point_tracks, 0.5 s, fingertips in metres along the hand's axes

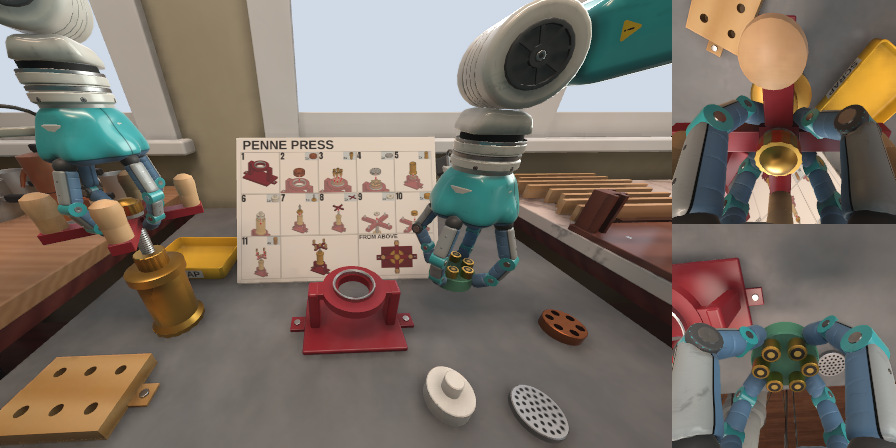R 149 54 289, 1 88 47, 67 35 -65, 43, tips 0 -26 121, 28 0 122, 0 30 122, -30 0 122. L -257 -6 285, 1 88 47, -97 -10 20, 29, tips 0 19 122, 23 0 122, 0 -23 122, -19 0 122. Base. Head 0 28. Camera 310, 0 -88 -47
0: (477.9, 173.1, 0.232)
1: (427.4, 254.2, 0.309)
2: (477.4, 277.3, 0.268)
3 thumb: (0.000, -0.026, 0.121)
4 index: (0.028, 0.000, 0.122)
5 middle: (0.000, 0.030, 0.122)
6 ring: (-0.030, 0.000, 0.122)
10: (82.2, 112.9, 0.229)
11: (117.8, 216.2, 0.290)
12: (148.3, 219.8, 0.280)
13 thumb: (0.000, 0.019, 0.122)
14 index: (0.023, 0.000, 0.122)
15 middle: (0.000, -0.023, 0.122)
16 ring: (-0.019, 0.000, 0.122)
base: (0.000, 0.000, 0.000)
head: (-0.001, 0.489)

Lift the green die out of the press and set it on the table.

0: (536.7, 216.8, 0.248)
1: (480.7, 286.0, 0.321)
2: (521.2, 307.0, 0.288)
3 thumb: (0.000, 0.009, 0.096)
4 index: (-0.020, 0.000, 0.079)
5 middle: (0.000, -0.019, 0.080)
6 ring: (0.019, 0.000, 0.080)
10: (80.5, 110.1, 0.227)
11: (121.3, 215.1, 0.287)
12: (142.6, 217.6, 0.280)
13 thumb: (0.002, -0.008, 0.104)
14 index: (-0.024, -0.005, 0.072)
15 middle: (0.005, 0.024, 0.072)
16 ring: (0.018, -0.008, 0.093)
